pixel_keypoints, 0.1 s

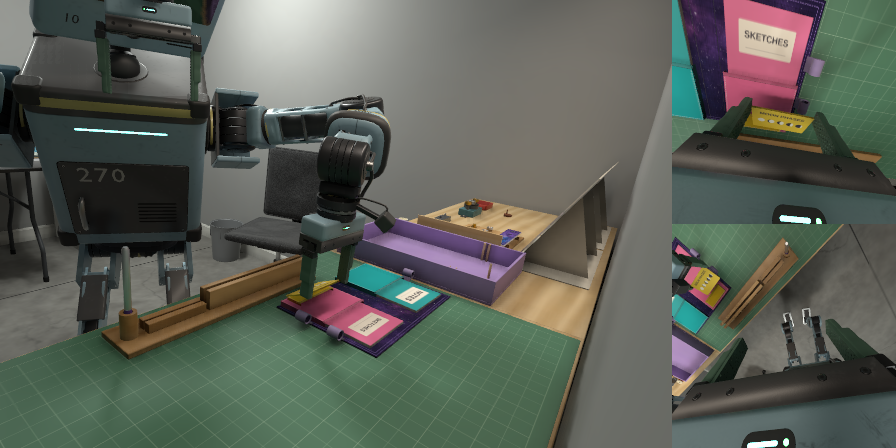R -281 -206 613, -10 96 28, -92 2 -39, 110. L -17 100 682, -14 94 30, -63 15 -77, 85. Base. Camera 359, 10 -96 -28

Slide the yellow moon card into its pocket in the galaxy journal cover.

R314169500 L527510518489610539521586529 B500500500
